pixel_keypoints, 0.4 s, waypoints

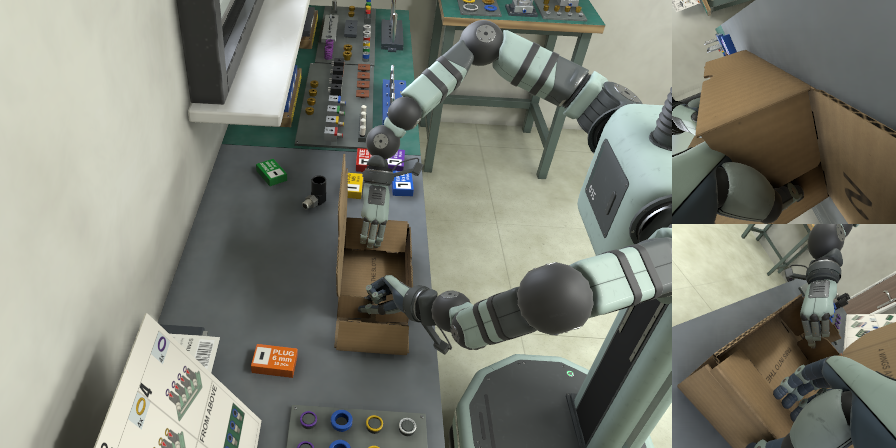R 83 26 1318, -10 73 67, -9 67 -74, 44, tips 13 6 105, 18 62 105, 3 63 105, -11 57 102. L 52 160 1188, -88 37 32, -1 64 -76, 0, tips 13 -37 103, 14 -46 104, 6 -38 53, -8 -36 47. Base. Camera 936, 3 -75 -66

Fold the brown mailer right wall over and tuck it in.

R549462514538510510537534520t500505500i500496500m500498500r500500499 L583597504527633504527621504t505470481i508533475m500500500r500500500 B500500500
